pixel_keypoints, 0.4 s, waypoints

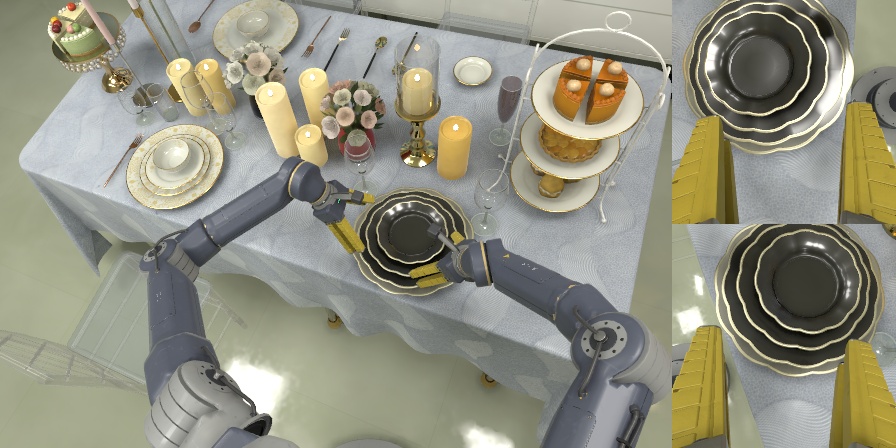R 242 84 1243, -24 3 97, 75 -63 21, 110. L 71 5 1313, 66 45 60, -21 88 -43, 110. Camera 1278, -14 -47 -87

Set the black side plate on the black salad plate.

R622576449577600452617545455 L481479461508550462520480463
